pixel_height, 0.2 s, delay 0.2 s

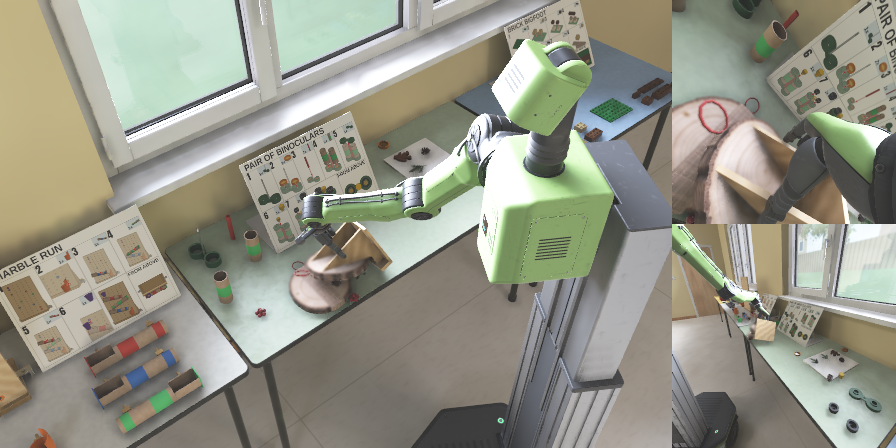R -88 1366 1291, 48 88 -6, -47 32 82, 74, tips 15 -16 121, 21 101 126, 6 44 74, -10 40 66. Base. Camera 1480, -4 70 71, 100 6 0

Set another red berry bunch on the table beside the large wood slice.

R333249105500500500501t500500501i500503499m500500500r500500500
